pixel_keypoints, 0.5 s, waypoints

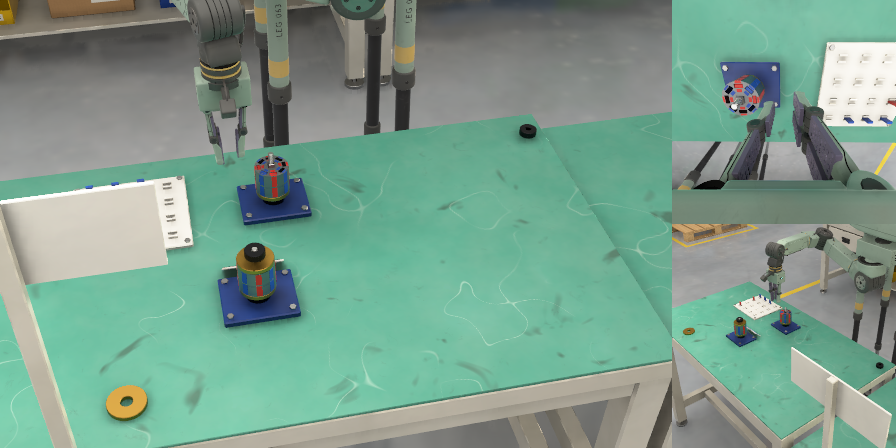R -179 -129 1571, 1 75 67, -98 14 -15, 23. Base. Camera 1088, 0 -75 -67

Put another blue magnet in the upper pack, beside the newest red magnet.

R298319543320403541295407541 B500500500
